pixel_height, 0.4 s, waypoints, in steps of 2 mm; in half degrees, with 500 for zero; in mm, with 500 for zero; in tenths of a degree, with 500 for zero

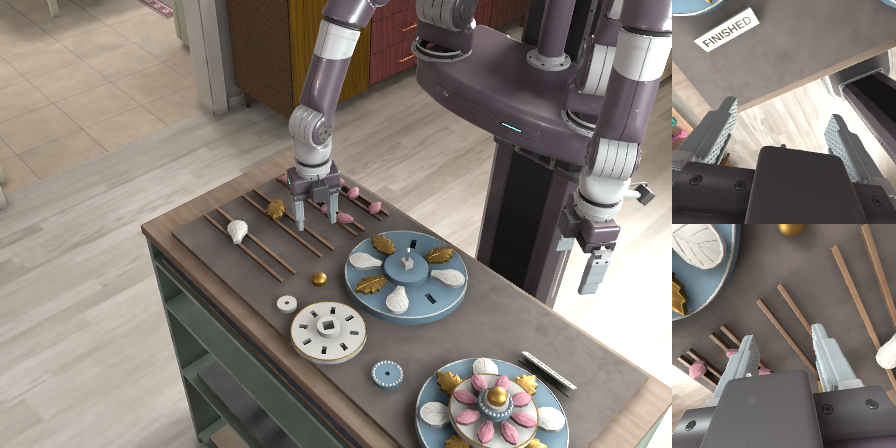R -41 881 1023, 1 100 1, -95 2 -31, 57. L 403 794 802, 0 100 0, -12 0 99, 94. Base. Camera 1834, 0 66 75, 100 0 0

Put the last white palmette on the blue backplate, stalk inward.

R236211472500527501500 L575263520500500500500 B500500500
